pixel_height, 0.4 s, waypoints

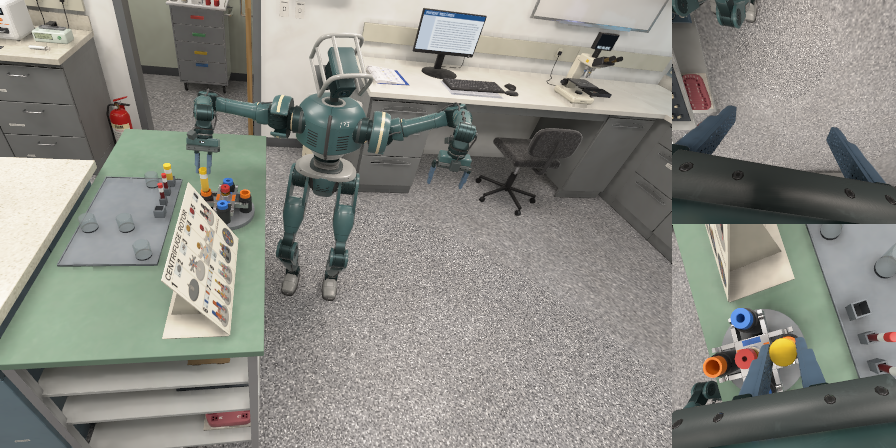R -395 832 1190, 2 90 -44, -100 0 -3, 28. L 514 749 1163, 0 100 0, 99 0 -10, 110. Base. Camera 1034, 9 65 75, 99 -13 0

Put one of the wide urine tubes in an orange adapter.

R203177168500499500472 B501500500
